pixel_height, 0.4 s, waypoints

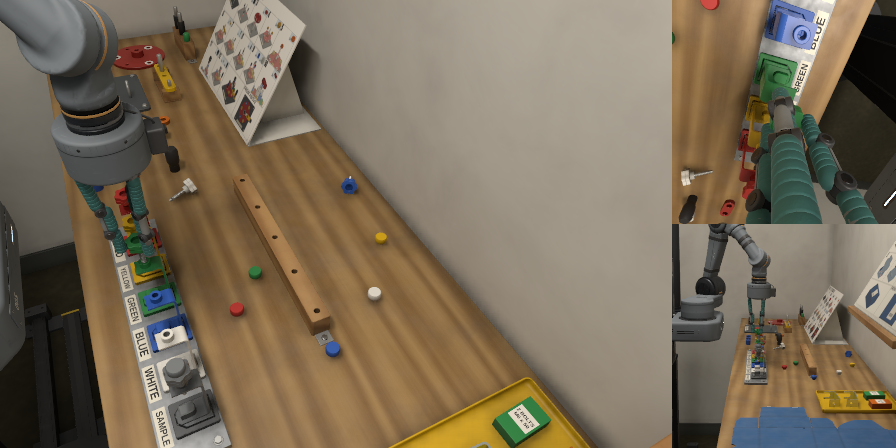R -267 517 501, 0 100 0, -7 0 -100, 30. Base. Camera 672, 3 69 73, 100 -4 0

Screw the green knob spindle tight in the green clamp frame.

R136240154499610500495 B500500500
